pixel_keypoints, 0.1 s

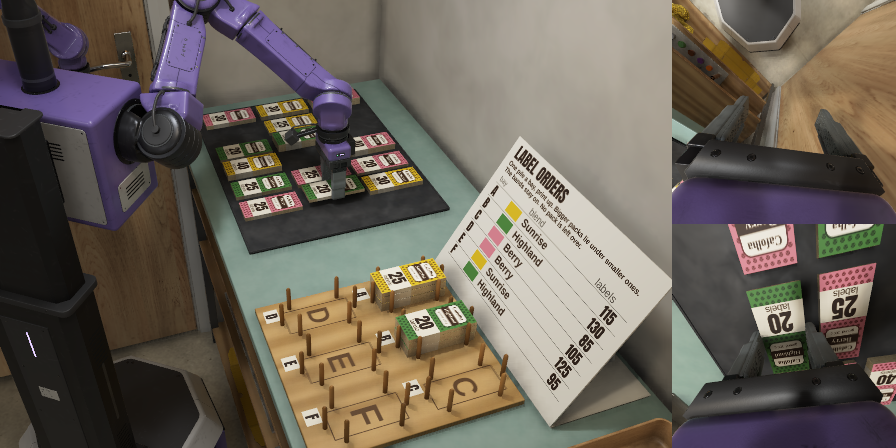R -7 -86 1632, 0 79 61, -33 -58 75, 57. L -592 -237 1758, 0 79 61, -84 -34 43, 94. Base. Camera 1831, 0 -79 -62

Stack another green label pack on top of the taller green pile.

R500350469505435472494411469 L242282500 B500500500
